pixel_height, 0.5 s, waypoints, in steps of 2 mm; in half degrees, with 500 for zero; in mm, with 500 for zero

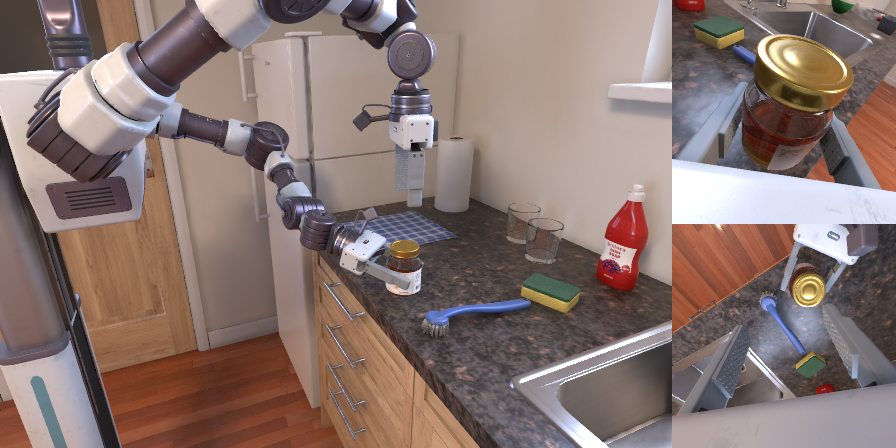R 119 232 711, 0 100 0, -10 0 99, 80. L 142 414 745, 85 26 -46, -48 0 -88, 69. Camera 1399, -1 37 93, 100 3 0

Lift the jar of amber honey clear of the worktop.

R404215555501500500500 L412262506500500500490
